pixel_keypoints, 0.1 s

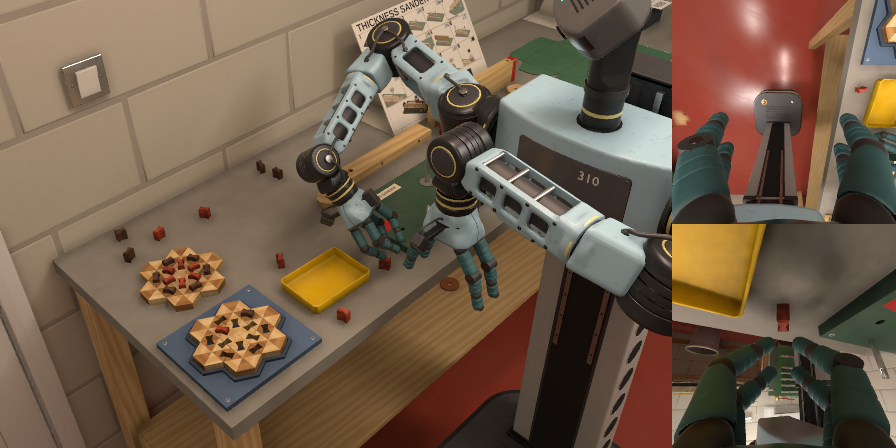R 108 43 1468, 64 72 26, 36 -58 73, 17, tips 19 -16 131, 19 16 131, -19 16 131, -19 -16 131. L 174 78 1123, 3 79 61, -70 -42 58, 112, tips 19 66 131, 19 -66 131, -19 -66 131, -19 66 131. Base. Camera 1001, -3 -79 -61

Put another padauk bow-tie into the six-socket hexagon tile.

R514476508549550506555531509t500499500i500500500m500500500r500500500 L617481500579546500647606500 B500500500
